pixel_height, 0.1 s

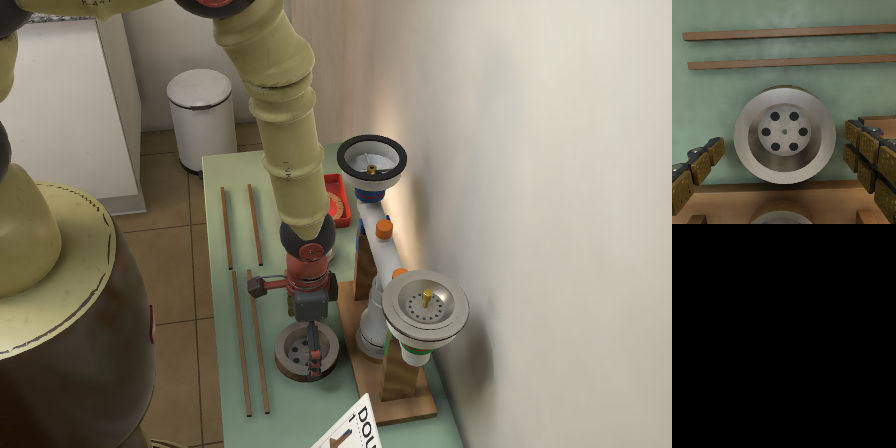R -27 974 671, -1 100 0, -19 0 98, 125. Camera 1011, 2 71 70, 100 -2 0

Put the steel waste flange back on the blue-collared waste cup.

R307345029500500500500
